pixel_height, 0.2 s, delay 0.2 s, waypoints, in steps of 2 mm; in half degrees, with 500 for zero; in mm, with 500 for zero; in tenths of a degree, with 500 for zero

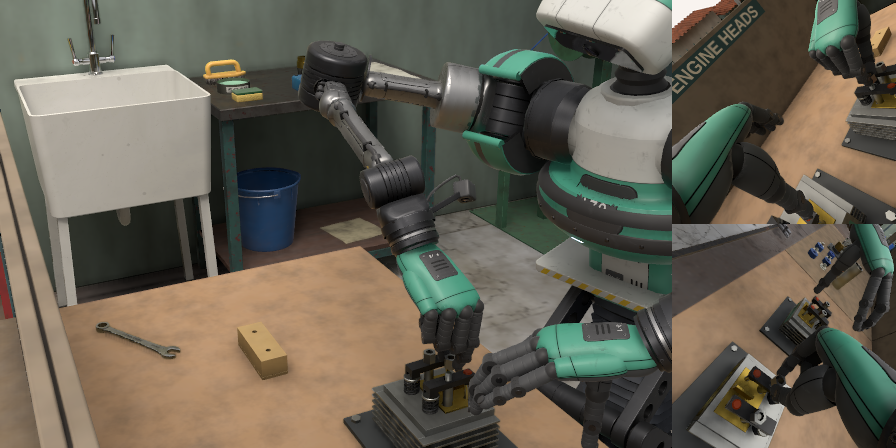R 130 514 826, 0 100 -1, 53 0 -85, 2, tips 15 35 124, 16 59 125, 6 45 63, -10 43 56, -22 42 51. L 188 476 653, -35 94 5, 91 35 -22, 96, tips 15 12 123, 21 -106 124, 4 -106 125, -13 -107 122, -28 -104 102. Base. Camera 1441, -1 38 92, 100 2 0

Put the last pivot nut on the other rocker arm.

R449359462500500500498t501511496i502489496m500500500r500500500l500500500 L534414483500500500500 B500500500
